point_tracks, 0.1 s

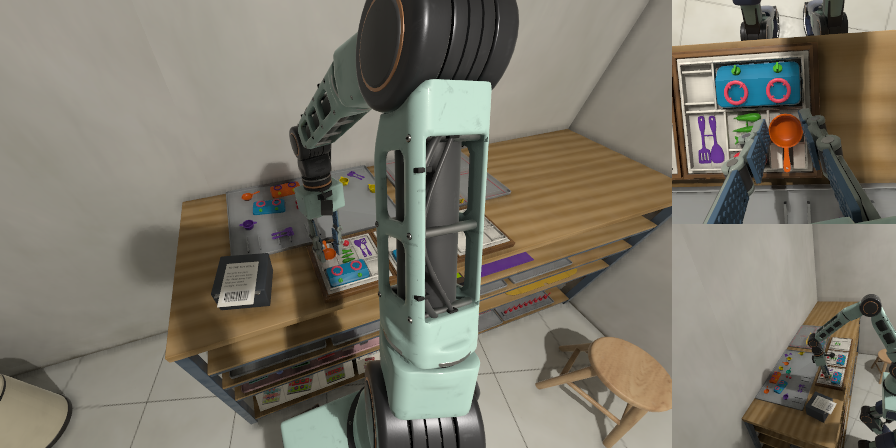R -17 66 686, 12 83 54, -86 36 -36, 37. Base. Camera 603, 0 -71 -70
0: (321.1, 208.4, 0.622)
1: (337.6, 244.5, 0.697)
2: (318.4, 253.2, 0.676)
base: (0.000, 0.000, 0.000)

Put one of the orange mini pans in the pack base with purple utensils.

0: (321.1, 209.4, 0.624)
1: (336.8, 245.6, 0.698)
2: (319.3, 253.6, 0.679)
